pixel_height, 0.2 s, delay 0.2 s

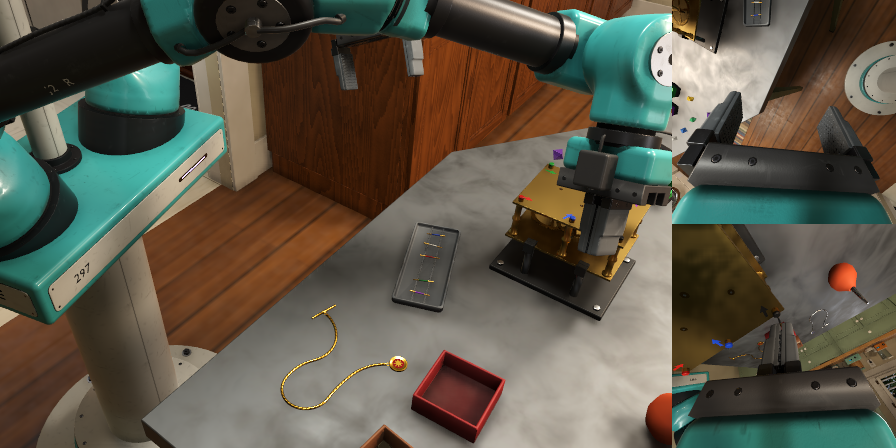R 278 443 505, -14 88 -46, 58 -30 -76, 1. L 67 422 840, 18 84 -52, -87 38 32, 94. Camera 564, 0 64 77, 100 -1 0

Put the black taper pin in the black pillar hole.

R600240121500500500499
